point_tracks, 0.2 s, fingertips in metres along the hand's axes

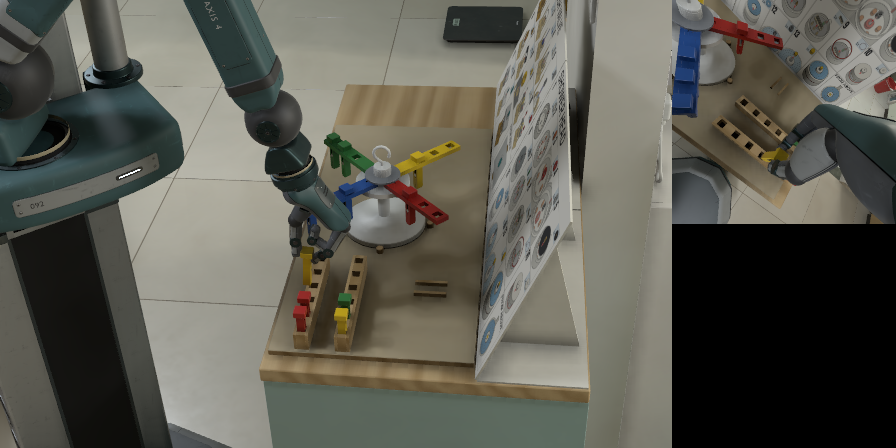R -41 42 1538, -33 72 61, 93 36 7, 4, tips 15 33 124, 16 60 125, 6 44 66. Base. Camera 1061, -6 -81 -59
0: (333.4, 190.5, 1.465)
1: (298.9, 248.8, 1.537)
2: (314.2, 254.6, 1.539)
3 thumb: (0.015, 0.033, 0.124)
4 index: (0.016, 0.060, 0.125)
5 middle: (0.006, 0.044, 0.066)
base: (0.000, 0.000, 0.000)

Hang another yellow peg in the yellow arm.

0: (343.2, 150.3, 1.452)
1: (308.2, 213.1, 1.521)
2: (321.3, 217.6, 1.524)
3 thumb: (0.016, 0.044, 0.120)
4 index: (0.018, 0.050, 0.122)
5 middle: (0.006, 0.044, 0.063)
